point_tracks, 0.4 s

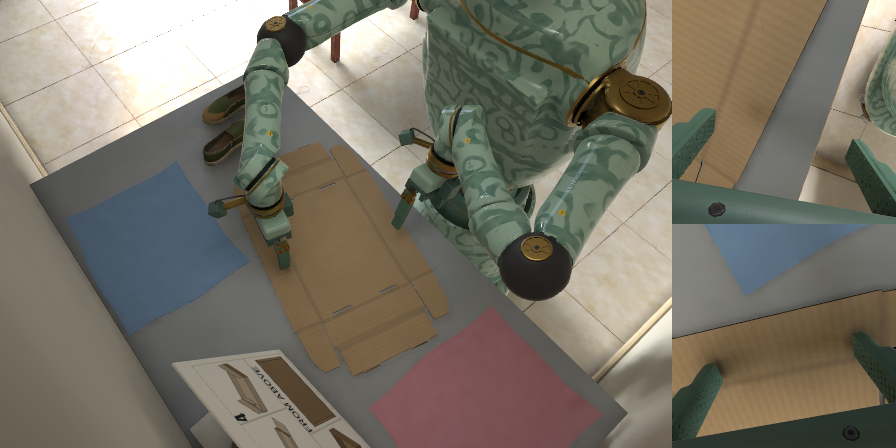R -124 29 1043, -1 53 85, -43 -77 47, 110. L 162 -25 1054, -25 66 71, 74 -35 58, 110. Base. Camera 926, 2 -52 -85
0: (265.0, 203.5, 0.940)
1: (284.3, 264.7, 1.012)
2: (259.2, 212.5, 1.073)
10: (441.1, 165.7, 0.968)
11: (438.1, 199.7, 1.091)
12: (395.2, 221.9, 1.016)
base: (0.000, 0.000, 0.000)

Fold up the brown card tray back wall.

0: (265.9, 203.4, 0.941)
1: (285.2, 264.6, 1.013)
2: (260.1, 212.4, 1.074)
10: (440.7, 166.1, 0.968)
11: (437.9, 200.0, 1.091)
12: (394.8, 222.2, 1.017)
